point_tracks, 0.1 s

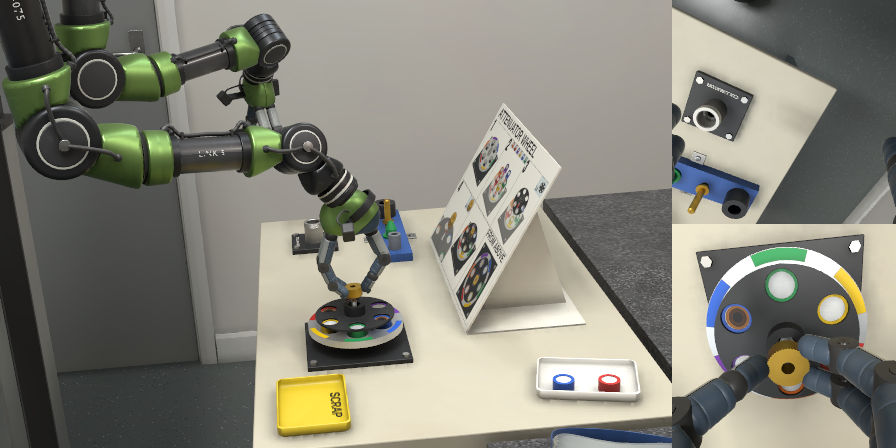R 28 94 1613, 7 94 34, -100 8 -3, 19, tips 0 -18 144, 12 18 146, -12 18 146. L -144 -152 2078, 7 94 34, -40 -29 87, 126, tips 0 75 145, 12 -74 147, -12 -74 147. Base. Camera 743, -7 -94 -34
0: (348.3, 210.3, 1.573)
1: (365.8, 282.5, 1.614)
2: (341.0, 284.6, 1.613)
3: (0.000, -0.018, 0.144)
4: (0.012, 0.018, 0.146)
5: (-0.012, 0.018, 0.146)
10: (256.9, 87.5, 2.037)
11: (250.5, 138.8, 2.141)
12: (275.5, 155.1, 2.014)
13: (0.000, 0.075, 0.145)
14: (0.012, -0.074, 0.147)
15: (-0.012, -0.074, 0.147)
base: (0.000, 0.000, 0.000)

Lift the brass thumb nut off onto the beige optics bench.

0: (352.1, 211.0, 1.550)
1: (364.6, 285.4, 1.588)
2: (349.5, 285.2, 1.592)
3: (0.000, -0.007, 0.140)
4: (0.012, 0.009, 0.143)
5: (-0.012, 0.008, 0.143)
10: (256.8, 87.5, 2.037)
11: (250.4, 138.8, 2.141)
12: (275.5, 155.1, 2.014)
